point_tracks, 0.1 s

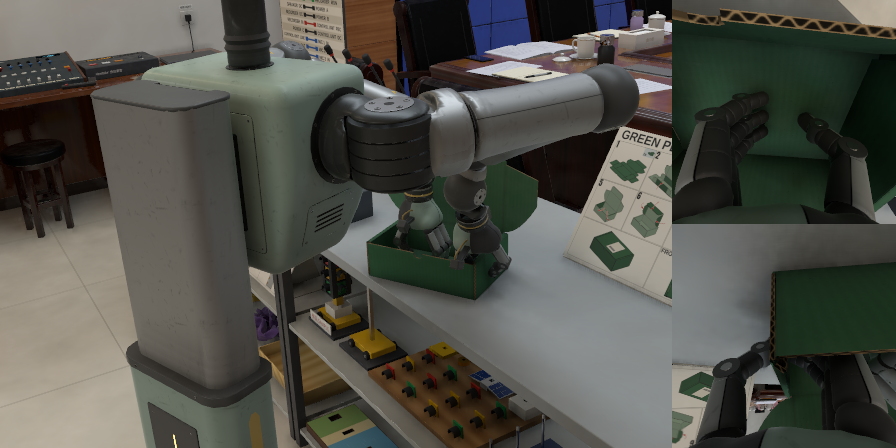R 303 93 1549, 30 66 68, -83 -16 53, 6, tips 0 -12 143, 23 13 146, 0 12 145, -23 11 145. L 185 80 1650, 8 92 38, -83 -15 54, 33, tips 0 25 144, 23 -26 146, 0 -25 146, -23 -26 146. Base. Camera 738, -7 -92 -38
0: (475.0, 230.0, 1.466)
1: (491.6, 270.4, 1.542)
2: (479.4, 267.9, 1.556)
3: (0.000, -0.012, 0.143)
4: (0.023, 0.013, 0.146)
5: (0.000, 0.012, 0.145)
6: (-0.023, 0.011, 0.145)
10: (418.5, 208.5, 1.604)
11: (410.0, 258.2, 1.665)
12: (432.0, 262.5, 1.636)
13: (0.000, 0.025, 0.144)
14: (0.023, -0.026, 0.146)
15: (0.000, -0.025, 0.146)
16: (-0.023, -0.026, 0.146)
base: (0.000, 0.000, 0.000)

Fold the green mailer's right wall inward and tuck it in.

0: (474.7, 229.1, 1.466)
1: (490.1, 269.2, 1.543)
2: (480.8, 267.2, 1.554)
3: (0.000, 0.012, 0.129)
4: (0.023, 0.001, 0.141)
5: (0.000, 0.000, 0.140)
6: (-0.023, -0.005, 0.138)
10: (417.1, 209.3, 1.606)
11: (408.0, 258.8, 1.666)
12: (430.6, 263.3, 1.637)
13: (0.000, 0.026, 0.144)
14: (0.023, -0.025, 0.147)
15: (0.000, -0.026, 0.147)
16: (-0.023, -0.025, 0.146)
